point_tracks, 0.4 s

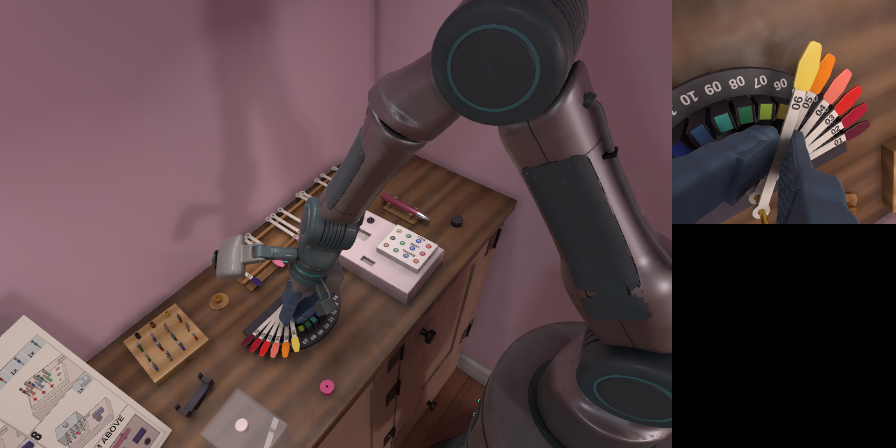R -89 173 843, -31 70 64, -93 -8 -36, 6. Camera 768, -6 -68 -73
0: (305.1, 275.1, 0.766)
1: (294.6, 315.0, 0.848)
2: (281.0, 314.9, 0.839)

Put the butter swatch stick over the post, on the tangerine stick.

0: (305.1, 275.1, 0.766)
1: (295.8, 314.9, 0.849)
2: (279.6, 314.8, 0.837)
